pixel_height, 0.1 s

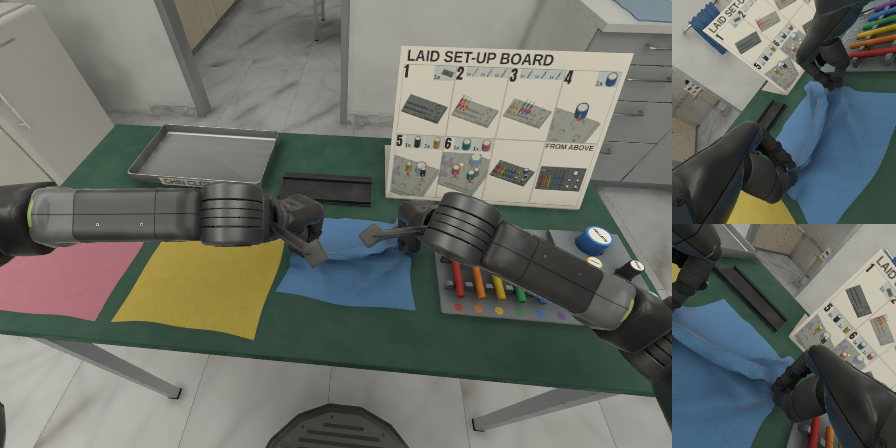R 132 482 332, 5 100 3, -6 -3 100, 0, tips 16 36 123, 24 46 124, 6 44 124, -10 43 56, -22 42 51. L -52 467 322, 1 100 5, -53 4 -85, 0, tips 18 -30 123, 22 -44 123, 5 -41 122, -10 -43 56, -22 -42 51. Base. Head 6 49. Camera 516, 0 78 62, 100 0 0

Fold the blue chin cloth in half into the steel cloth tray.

R407243041500498501500t504532484i494486493m498487491r500499500l500500500 L308243052501497500500t501469487i496513493m498510493r500500500l500500500 E501500
